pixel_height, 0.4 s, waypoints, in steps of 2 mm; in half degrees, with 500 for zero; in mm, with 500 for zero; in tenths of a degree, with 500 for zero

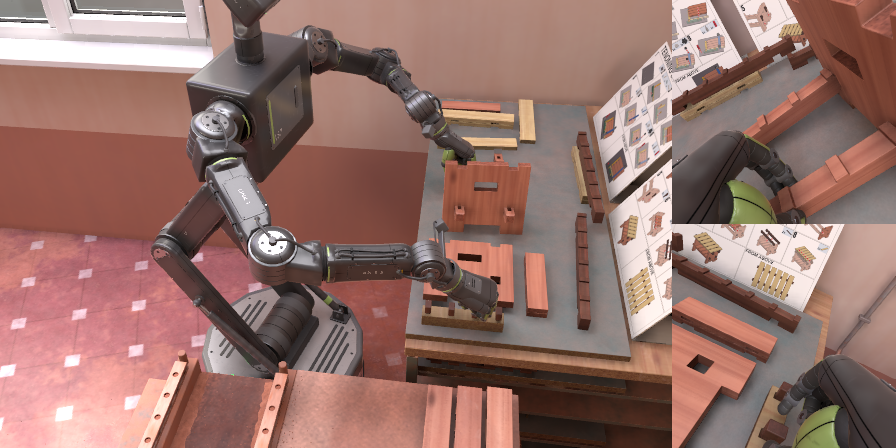R 251 1107 1009, 6 96 28, 98 -1 -18, 15, tips 15 26 124, 15 68 125, 6 43 74, -10 40 66, -22 39 60. L 273 1121 1469, -2 98 -20, -100 0 9, 16, tips 17 -31 125, 24 -61 126, 8 -62 125, -10 -43 56, -22 -42 51. Base. Camera 1972, -3 65 76, 100 4 0

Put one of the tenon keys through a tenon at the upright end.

R474308428501501501499t500500501i499500500m500500500r500499500l500500500 L457179426501501500485t500461481i497521491m497516493r500501500l501501501 B500500500
